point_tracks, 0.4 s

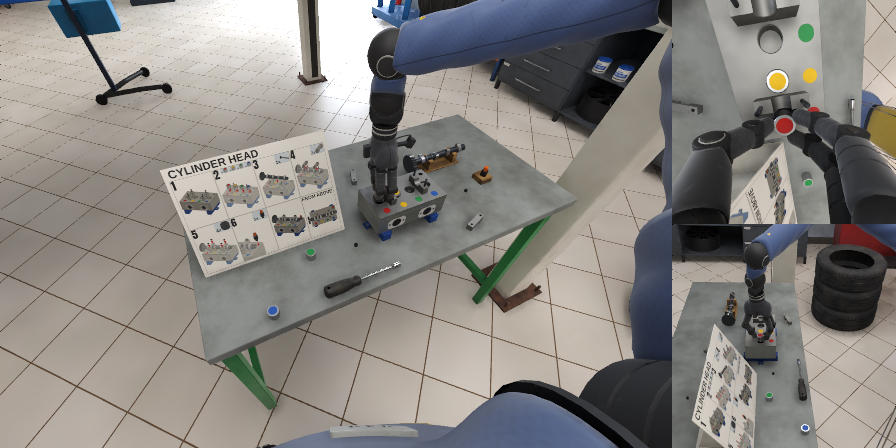R 122 -94 847, 4 69 73, 21 71 -68, 19, tips 0 -23 176, 15 20 178, -15 16 177. Base. Head -12 49. Camera 1539, 0 -65 -76
0: (381.3, 153.6, 0.760)
1: (376.0, 185.6, 0.860)
2: (380.2, 194.1, 0.834)
3: (0.000, -0.023, 0.176)
4: (0.015, 0.020, 0.178)
5: (-0.015, 0.016, 0.177)
base: (0.000, 0.000, 0.000)
head: (-0.209, 0.855)

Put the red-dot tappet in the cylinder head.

0: (380.9, 156.4, 0.766)
1: (376.5, 189.5, 0.861)
2: (379.0, 194.7, 0.845)
3: (0.000, -0.013, 0.172)
4: (0.015, 0.012, 0.176)
5: (-0.015, 0.009, 0.175)
